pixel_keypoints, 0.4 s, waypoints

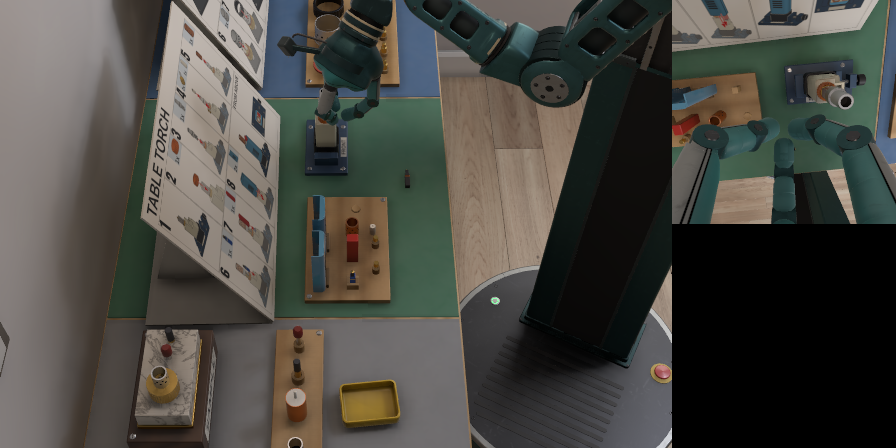R 4 -172 1435, -14 56 82, 58 -63 52, 9, tips 0 -14 151, 11 7 150, -11 6 150. Base. Camera 1209, -1 -60 -80

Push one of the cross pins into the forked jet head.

R541330497520418495519400494t500506498i493496497m507496497 B500500500
